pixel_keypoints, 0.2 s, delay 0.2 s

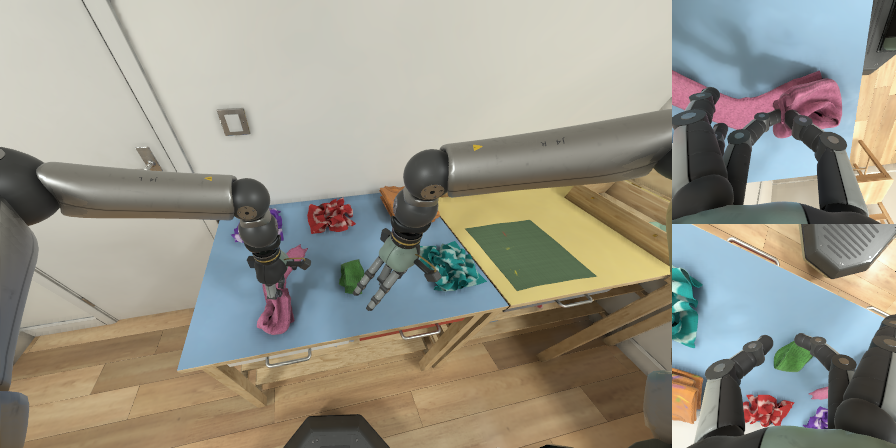R 144 138 567, 0 73 69, -79 42 -44, 24, tips 0 -22 145, 23 102 129, 0 20 147, -23 102 129. L -156 179 616, 0 73 69, -9 69 -72, 0, tips 0 9 146, 23 -78 145, 0 -8 148, -23 -77 145. Base. Camera 1415, 0 -73 -69

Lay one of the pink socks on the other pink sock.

R565533499562572502548587497t500500500i500500500m500500500r500500499 L432554475440599478442589478t500467477i500500500m500548461r500500500 B500500500
